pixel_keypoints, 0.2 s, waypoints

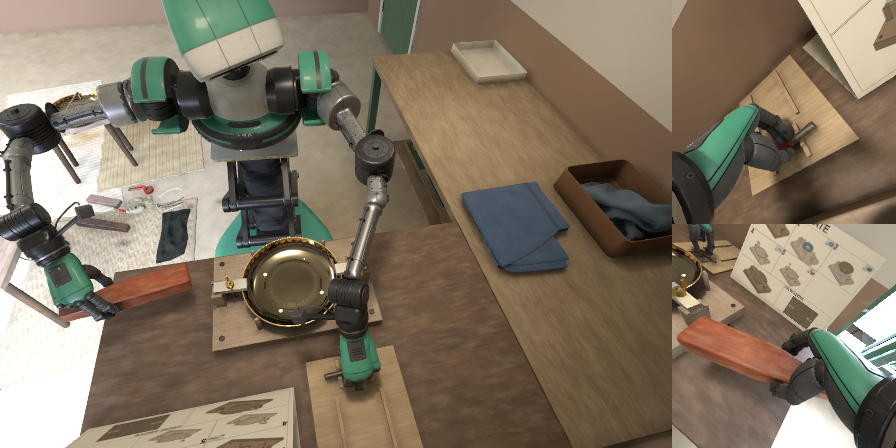R -490 162 754, 21 50 84, 42 73 -54, 42, tips 15 19 124, 23 76 125, 7 75 125, -10 43 56, -22 41 51. L 32 326 764, 1 54 84, -19 -82 54, 8, tips 15 -36 124, 24 -59 125, 6 -58 125, -10 -40 63, -21 -39 57. Base. Camera 796, 2 -60 -80

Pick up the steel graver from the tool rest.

R230579499277595494279622504t504534489i499482496m499483494r500500500l501500501 L515698495513709493515722498t501487495i499506498m500508496r500500497l501499498 B500500500
